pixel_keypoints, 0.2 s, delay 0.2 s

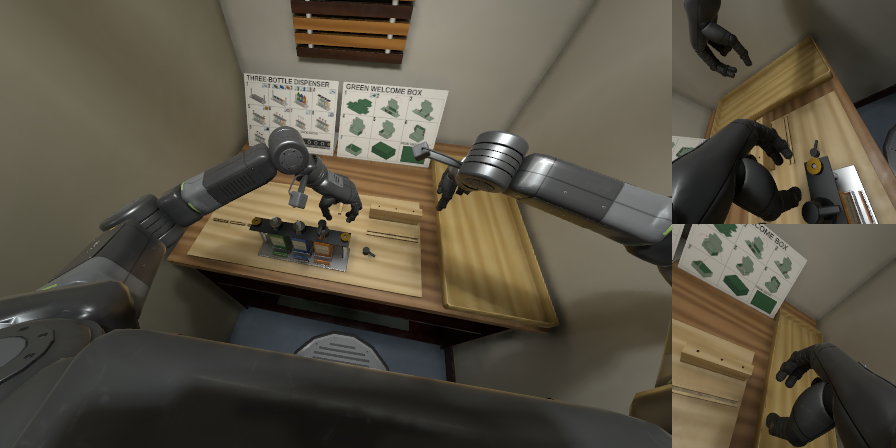R 261 -64 550, 0 56 83, 43 -75 51, 40, tips 14 19 124, 24 74 125, 6 74 125, -10 40 66, -21 39 59. L 8 -20 582, -4 56 83, -100 3 -7, 35, tips 15 -22 124, 24 -72 126, 6 -72 125, -10 -40 64, -22 -39 59. Base. Camera 691, 0 -57 -82

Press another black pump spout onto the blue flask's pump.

R629403506603476502609448508t500500500i500501500m500500500r500500500l500500500 L526457575510508547527492580t500501500i500500500m500499500r500499502l500499500 B500500500
